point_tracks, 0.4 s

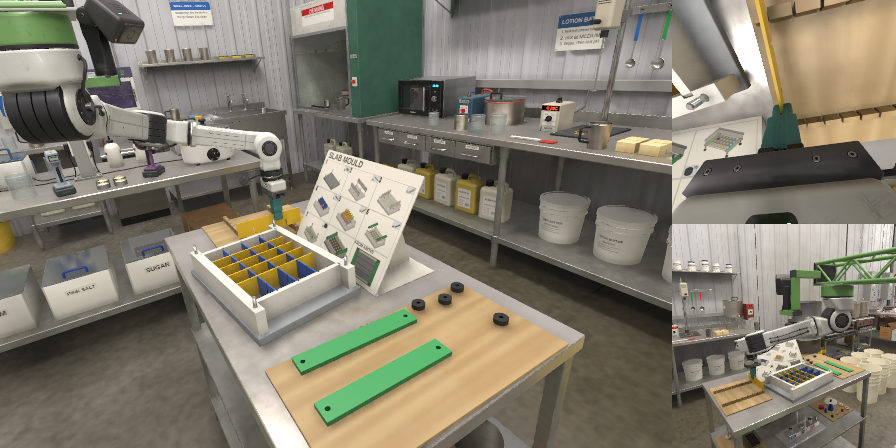R -188 -27 1240, 7 92 39, -51 -30 80, 2. Base. Camera 526, -7 -92 -39
0: (271.5, 178.5, 1.193)
1: (277.8, 215.4, 1.232)
2: (275.2, 213.5, 1.249)
base: (0.000, 0.000, 0.000)

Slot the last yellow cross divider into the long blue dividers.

0: (266.1, 158.5, 1.122)
1: (273.0, 198.2, 1.161)
2: (270.4, 196.6, 1.177)
